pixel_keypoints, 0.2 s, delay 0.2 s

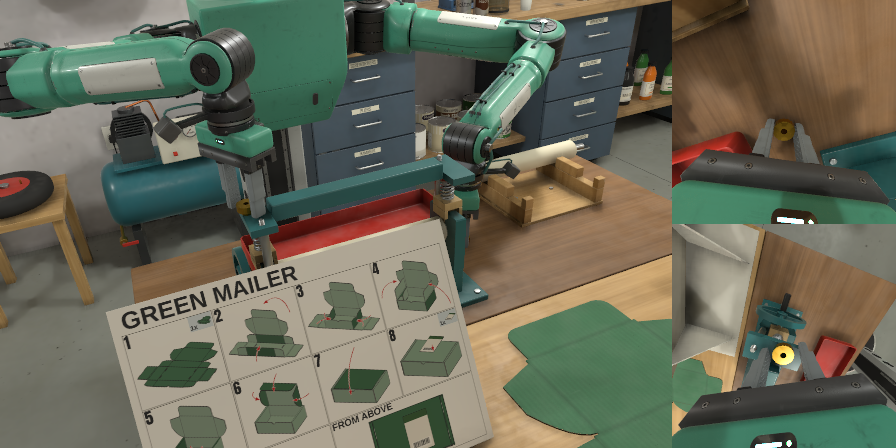R -133 -30 815, 7 86 51, -77 -28 58, 42. L 261 27 1144, 8 86 51, -12 51 -85, 28. Base. Camera 1420, -8 -86 -51

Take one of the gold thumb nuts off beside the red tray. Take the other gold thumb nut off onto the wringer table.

R396353499416471513405465486 L627441501624523511624515490 B500500500
